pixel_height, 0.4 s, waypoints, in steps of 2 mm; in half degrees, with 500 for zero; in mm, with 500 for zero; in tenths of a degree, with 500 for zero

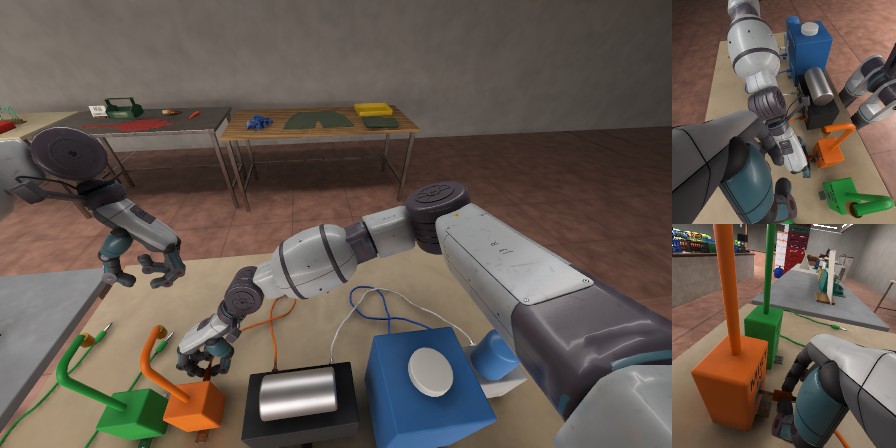R -313 665 210, 1 92 -38, -100 0 -3, 2, tips 25 41 133, 27 72 136, 9 55 81. L -381 403 281, -28 86 -44, -88 -41 -24, 10, tips 24 -37 133, 26 -80 135, 9 -54 93. Base. Camera 1548, 0 65 76, 100 0 0

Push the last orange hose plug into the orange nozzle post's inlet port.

R207376441500500500498t502510495i502490494m500500501 L142285572t500500500m500500499 B500500500
